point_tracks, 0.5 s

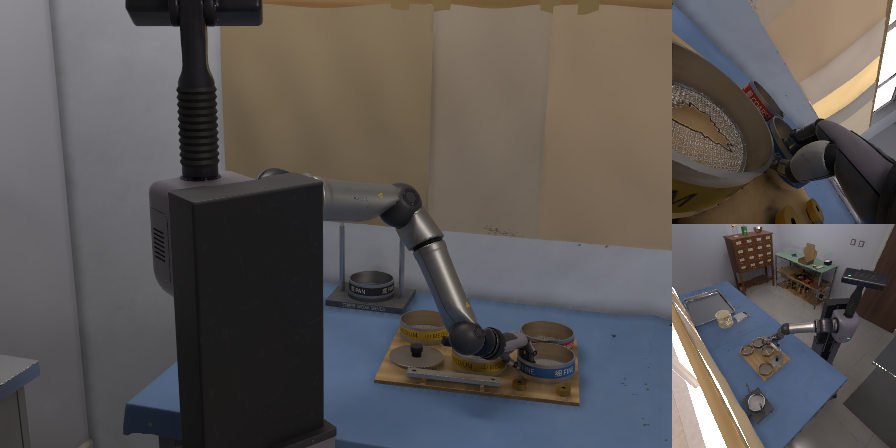R 389 299 1763, 39 77 49, 73 -59 35, 0, tips 14 35 104, 18 50 105, 3 44 104, -10 43 102. Base. Camera 800, 0 -96 -27
0: (501.8, 323.3, 1.703)
1: (515.4, 366.8, 1.759)
2: (521.6, 360.7, 1.766)
3: (0.014, 0.035, 0.104)
4: (0.018, 0.050, 0.105)
5: (0.003, 0.044, 0.104)
6: (-0.010, 0.043, 0.102)
base: (0.000, 0.000, 0.000)

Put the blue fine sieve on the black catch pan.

0: (503.1, 298.1, 1.688)
1: (516.9, 342.7, 1.744)
2: (523.0, 336.6, 1.751)
3: (0.015, 0.051, 0.096)
4: (0.017, 0.040, 0.101)
5: (0.004, 0.040, 0.102)
6: (-0.010, 0.041, 0.100)
